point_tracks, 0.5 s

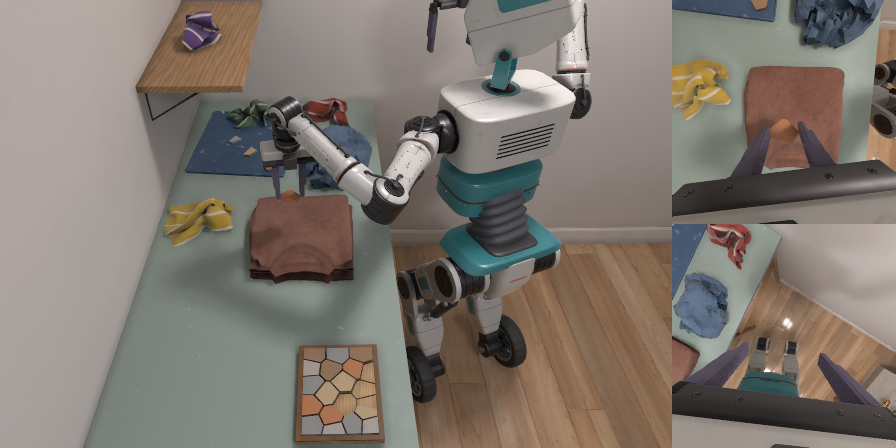R 349 -551 1641, 0 75 67, 92 -26 29, 128. L -121 -84 1414, -3 65 76, 98 -13 15, 52. Base. Camera 1060, 0 -74 -67
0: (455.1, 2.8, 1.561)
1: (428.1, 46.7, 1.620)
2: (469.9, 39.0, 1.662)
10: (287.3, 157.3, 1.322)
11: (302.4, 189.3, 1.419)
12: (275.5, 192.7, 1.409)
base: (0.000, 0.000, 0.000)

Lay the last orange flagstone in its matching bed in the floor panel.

0: (455.4, 2.8, 1.561)
1: (428.2, 46.6, 1.620)
2: (470.0, 39.0, 1.663)
10: (287.6, 157.3, 1.322)
11: (300.9, 189.6, 1.418)
12: (277.5, 192.5, 1.408)
base: (-0.120, -0.018, 0.287)
